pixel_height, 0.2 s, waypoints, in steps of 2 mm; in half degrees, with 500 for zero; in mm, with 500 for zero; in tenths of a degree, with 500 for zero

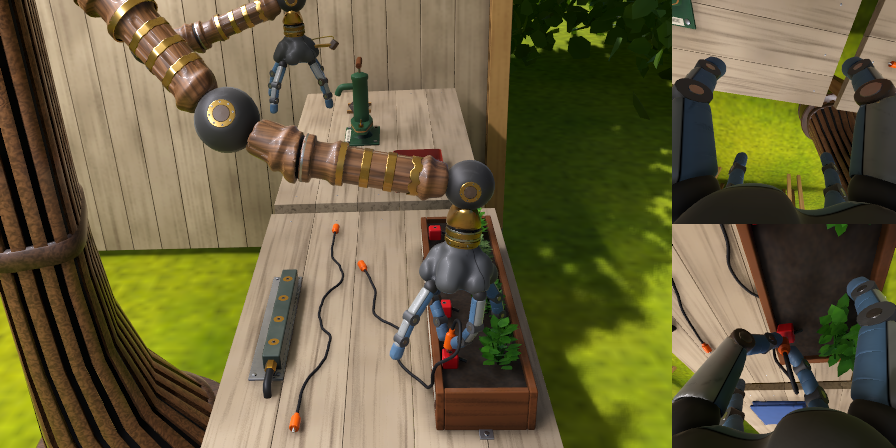R 155 798 1097, -11 99 -10, 52 -3 -86, 11, tips 0 -16 179, 115 0 177, 2 14 177, -116 0 177. L -145 666 2118, 0 100 0, 78 0 -63, 195, tips 0 110 179, 110 0 179, 0 -110 179, -110 0 179. Base. Camera 1731, -3 46 89, 100 6 0

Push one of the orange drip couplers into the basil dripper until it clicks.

R449335467500500500489t500521487i500500500m497474484r499500500 L299096533500500500500 B500500500
